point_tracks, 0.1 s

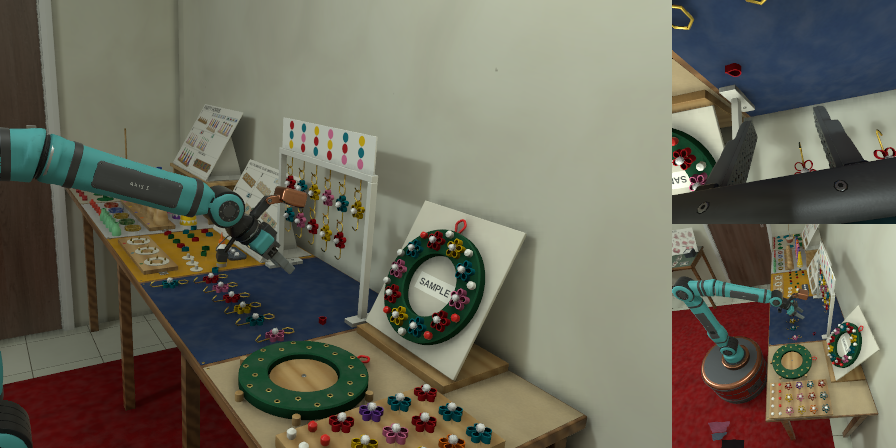R -132 99 1349, 55 62 56, -55 -23 81, 56. Base. Camera 601, 6 -96 -26
0: (250.5, 233.6, 1.282)
1: (288.9, 267.8, 1.319)
2: (274.6, 258.9, 1.380)
base: (0.000, 0.000, 0.000)

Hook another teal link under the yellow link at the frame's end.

0: (247.5, 235.1, 1.277)
1: (278.5, 276.8, 1.307)
2: (264.4, 267.2, 1.368)
